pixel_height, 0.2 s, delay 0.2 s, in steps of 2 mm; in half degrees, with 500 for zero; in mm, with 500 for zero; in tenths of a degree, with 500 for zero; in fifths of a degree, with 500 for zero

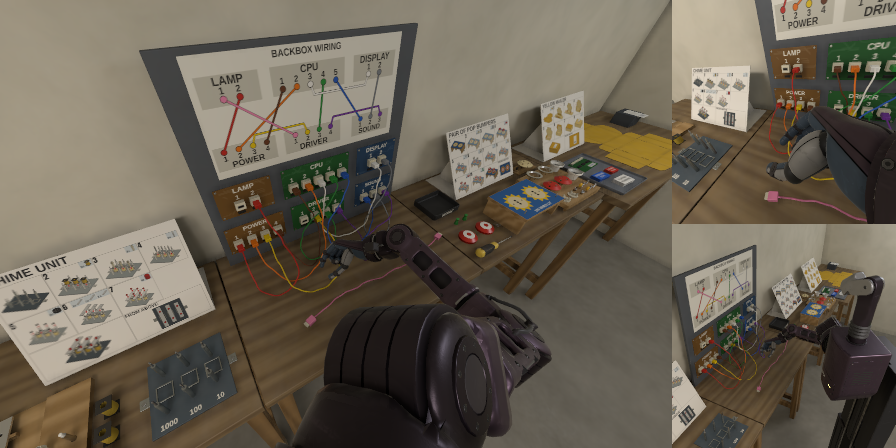R -24 543 421, -62 68 -39, -55 -2 83, 17, tips 13 19 105, 13 60 106, 5 37 63, -8 34 56, -18 33 50. Base. Head -65 43. Camera 1630, 0 68 73, 100 1 0

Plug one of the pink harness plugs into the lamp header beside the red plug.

R325266541499500499501t500499500i500500500m500500500r500500500l500500500 B501499500
